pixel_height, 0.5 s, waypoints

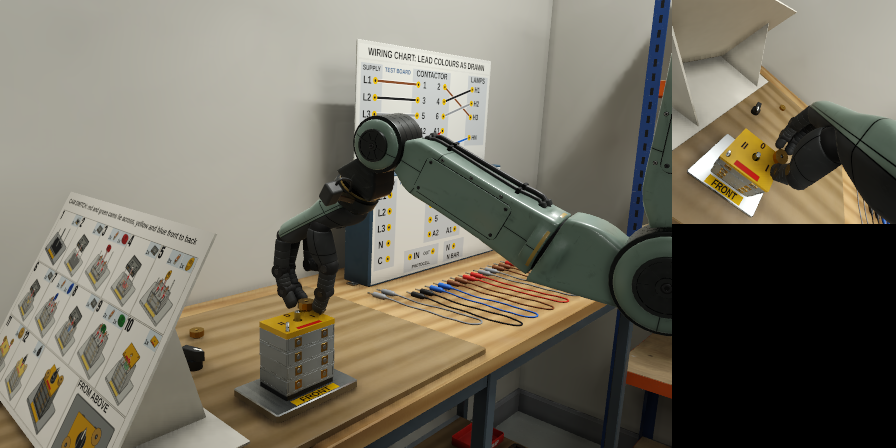R -37 258 767, 1 100 0, -75 1 66, 26, tips 20 33 149, 31 79 150, 8 79 150, -13 49 80. Base. Camera 399, 0 19 98, 100 -2 0

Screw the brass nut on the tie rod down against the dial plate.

R307297141500425500501t500499500i500500500m500500501r500500500 B501500500
